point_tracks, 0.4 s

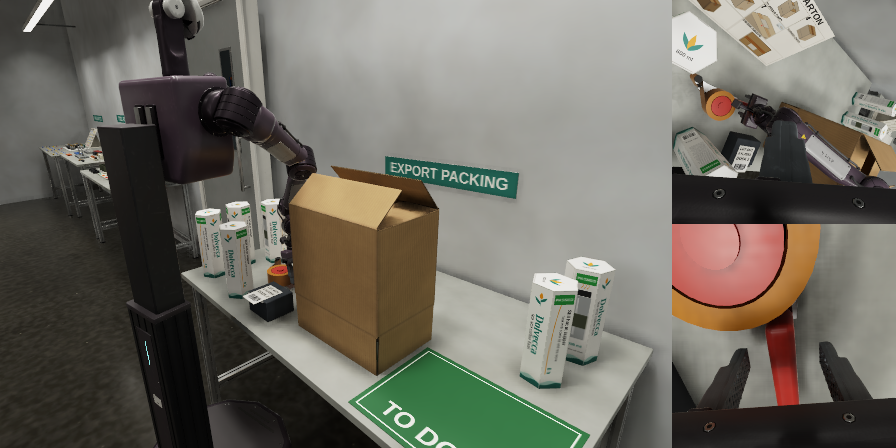R -140 210 1547, 14 97 18, 74 -23 63, 60. L -323 -351 1611, 63 77 5, 68 -52 -51, 0. Base. Camera 725, -3 -95 -32
0: (294.1, 247.2, 1.525)
1: (290.8, 279.9, 1.522)
2: (307.2, 273.5, 1.572)
10: (236.8, 113.8, 1.605)
11: (257.2, 135.4, 1.606)
12: (254.3, 138.5, 1.616)
base: (0.000, 0.000, 0.000)

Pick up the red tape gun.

0: (294.4, 253.3, 1.533)
1: (291.2, 285.9, 1.530)
2: (307.5, 279.3, 1.580)
10: (236.7, 113.7, 1.605)
11: (257.1, 135.4, 1.606)
12: (254.2, 138.5, 1.616)
